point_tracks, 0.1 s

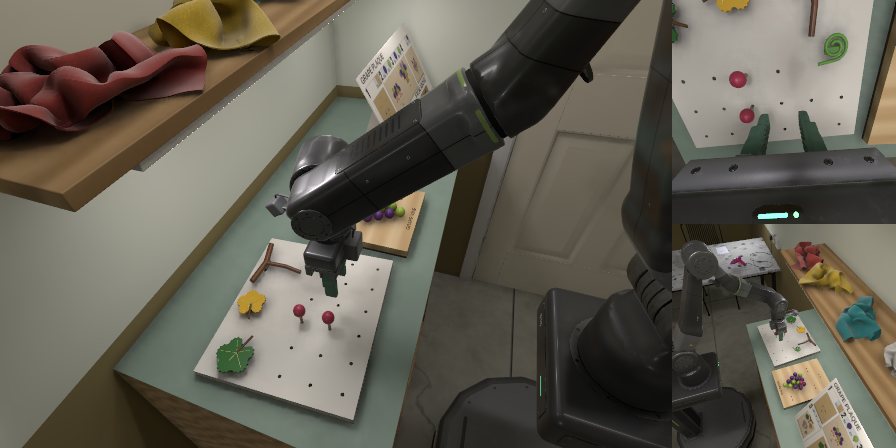R 0 95 616, 6 72 69, 31 -67 67, 36. Base. Camera 583, -6 -72 -69
0: (329.5, 228.7, 0.533)
1: (329.5, 291.7, 0.597)
2: (339.6, 266.2, 0.635)
base: (0.000, 0.000, 0.000)

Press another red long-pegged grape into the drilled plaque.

0: (321.8, 247.9, 0.507)
1: (322.5, 312.0, 0.571)
2: (333.2, 284.2, 0.609)
